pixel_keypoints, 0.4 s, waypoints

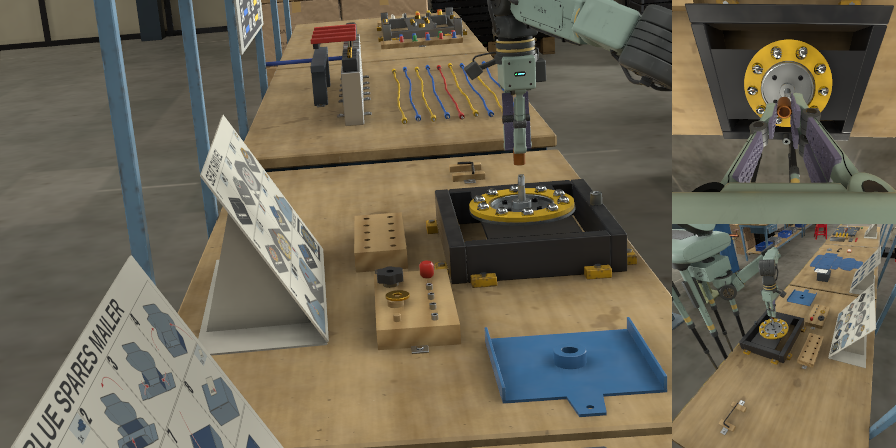R 309 -140 1820, 8 95 29, 1 -29 96, 17. Base. Camera 614, -9 -95 -29

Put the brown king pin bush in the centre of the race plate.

R679281505683386510681382501 B500500500
